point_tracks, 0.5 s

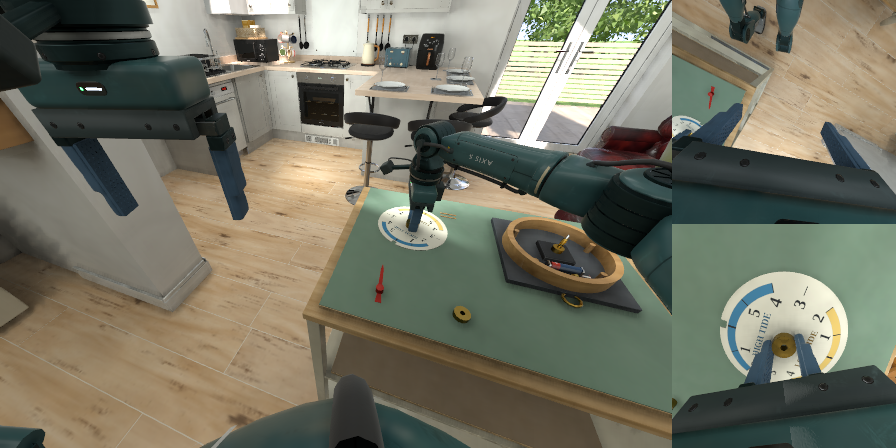R 193 -5 607, 0 77 63, 19 -62 76, 31. L -157 -21 244, 0 77 63, -100 -3 4, 110. Base. Camera 409, 0 -77 -63
0: (422.9, 178.5, 0.531)
1: (412.4, 227.5, 0.588)
2: (411.3, 215.0, 0.626)
10: (107.4, 58.8, 0.168)
11: (116.8, 200.2, 0.247)
12: (242.0, 204.2, 0.241)
base: (0.000, 0.000, 0.000)

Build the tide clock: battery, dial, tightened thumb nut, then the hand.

0: (433.3, 148.7, 0.487)
1: (420.6, 201.0, 0.556)
2: (419.6, 196.2, 0.571)
